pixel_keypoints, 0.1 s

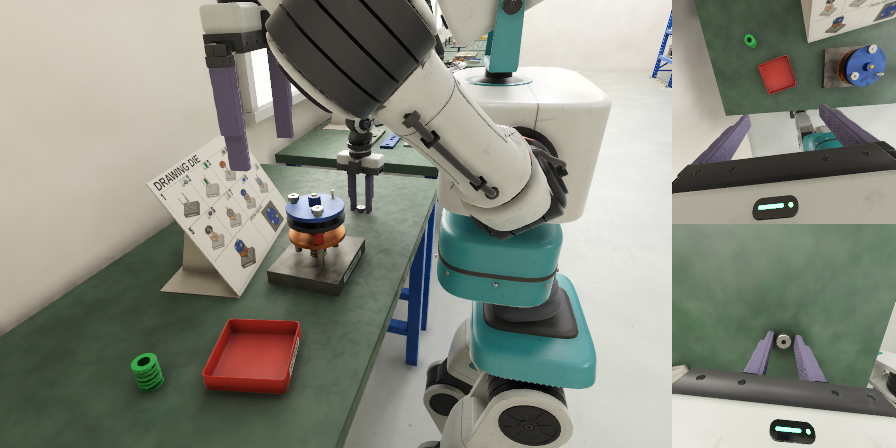R 75 -50 1237, 5 88 47, 88 18 -44, 38. L -96 -108 552, 5 88 47, 29 -46 84, 128. Base. Camera 1394, -5 -88 -47

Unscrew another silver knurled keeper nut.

R523404488515459489533463488 L415234500 B500500500
